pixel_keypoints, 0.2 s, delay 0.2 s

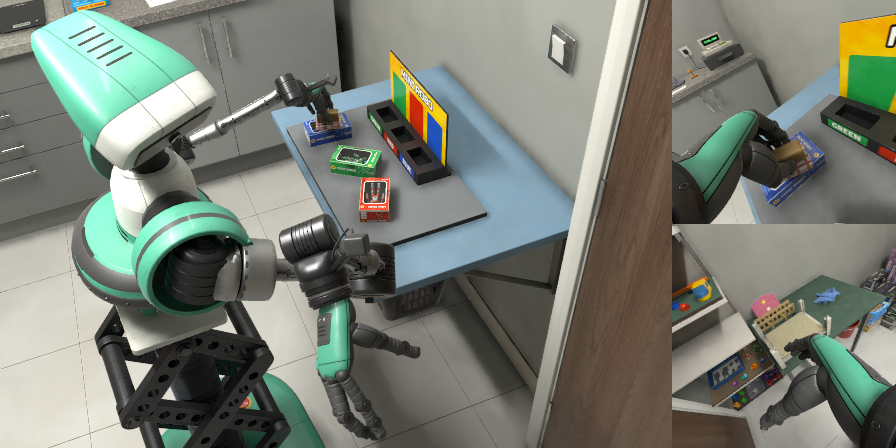R 75 213 891, 76 60 24, -45 75 -48, 96, tips 15 -12 123, 21 106 124, 4 106 125, -13 107 122, -28 104 102. L -20 -301 1897, 41 57 71, -1 78 -62, 20, tips 15 -29 124, 21 -64 126, 4 -63 125, -12 -61 121, -28 -61 109. Base. Camera 1179, -8 -72 -69

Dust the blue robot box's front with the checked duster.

R486667500 L473289501492341504492331499t499474490i499516495m500504499r501505498
